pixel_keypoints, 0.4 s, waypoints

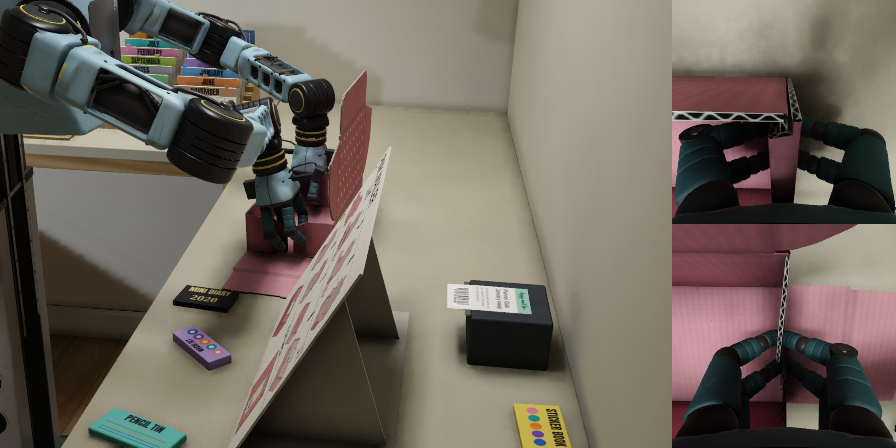R -75 32 1548, 25 91 32, -20 38 -90, 0, tips 17 -10 130, 19 3 123, -19 7 127, -19 -7 127. L -51 -32 1770, -2 92 39, 22 -37 90, 3, tips 19 10 106, 19 -10 105, -19 -10 105, -19 10 105. Base. Camera 655, 3 -92 -39

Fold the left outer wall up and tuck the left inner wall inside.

R437432501457524502454532499t500514494i500488493m500488493r500513494 L474389501475474499472479502t500494494i500507496m500506498r500491494 B500500500
